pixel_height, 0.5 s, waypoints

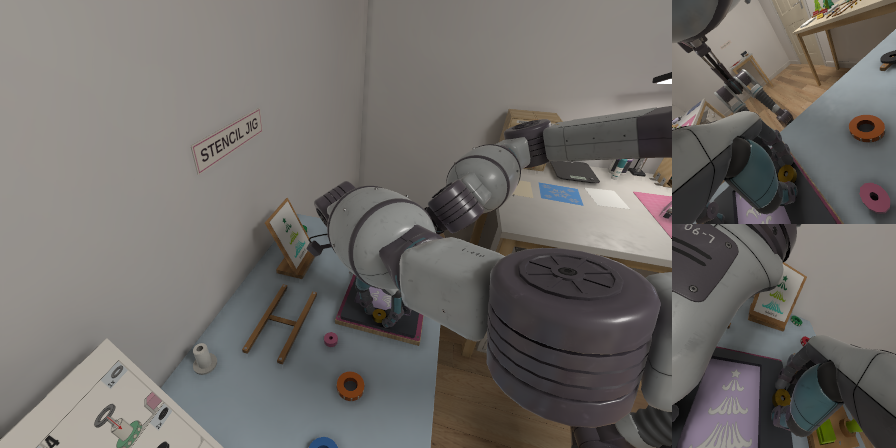R 147 578 642, 1 100 0, -72 1 69, 24, tips 22 34 153, 33 79 155, 8 77 154. L 102 579 498, 1 100 0, -86 1 51, 23, tips 23 -33 153, 35 -79 155, 8 -75 153. Base. Camera 625, 0 57 82, 100 -1 0

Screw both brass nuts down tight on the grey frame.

R391267047499411500508t500497500i500506500m500505500 L379311047499431501508t498501500i499495500m501492501 B500500500
